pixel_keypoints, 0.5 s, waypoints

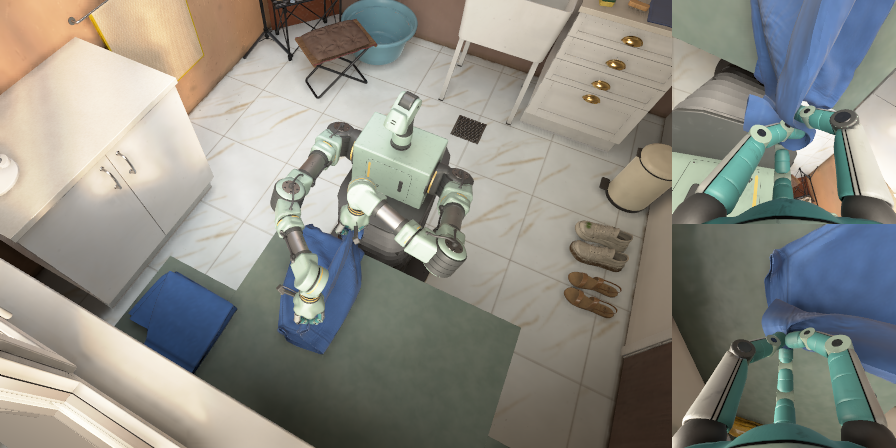R -87 291 1271, -10 63 77, 78 -43 45, 2, tips 0 -4 146, 9 5 140, -9 8 148. L 48 20 1361, -10 45 89, -86 40 -30, 17, tips 0 16 143, -18 9 134, -10 -9 141. Base. Camera 2183, 0 -49 -87

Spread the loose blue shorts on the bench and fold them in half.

R481616488472651484485638494t500529478i480488484m536476465 L531485480518516480530507483t500480487i489507486m521515484 B500500500
